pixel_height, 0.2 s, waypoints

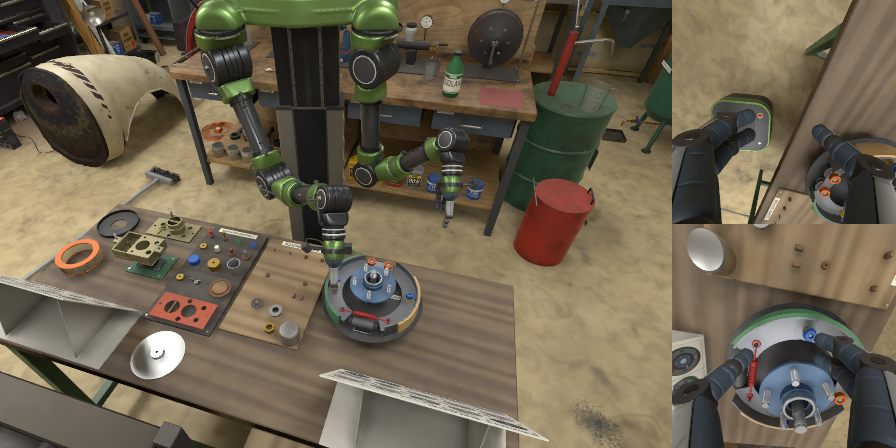R -15 849 698, 0 100 2, 2 -2 100, 66, tips 0 -42 146, 12 41 147, -12 40 146. L 329 830 934, -1 100 -1, -4 -1 -100, 61, tips 0 40 145, 12 -39 147, -12 -39 147. Base. Camera 998, -1 68 73, 100 1 0

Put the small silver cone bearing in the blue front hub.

R310284121499527501499t500501500i500501500m500500500 L442213168500500500501t500500500i500500500m500499500 B500500500
